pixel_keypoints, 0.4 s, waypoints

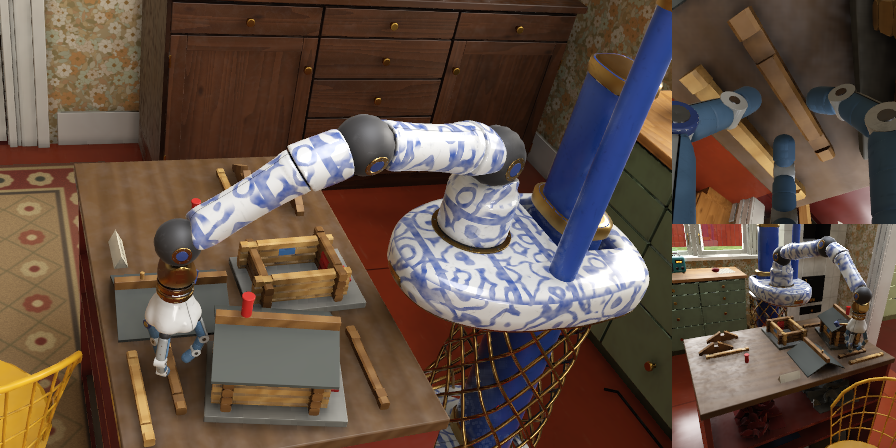R -285 230 1396, -17 80 57, 75 48 -45, 38, tips 0 -27 147, 23 13 147, -23 14 146. Base. Camera 1077, 17 -80 -57

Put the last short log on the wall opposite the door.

R337630507322691507346721506t500501500i499499500m501500500 B500500500
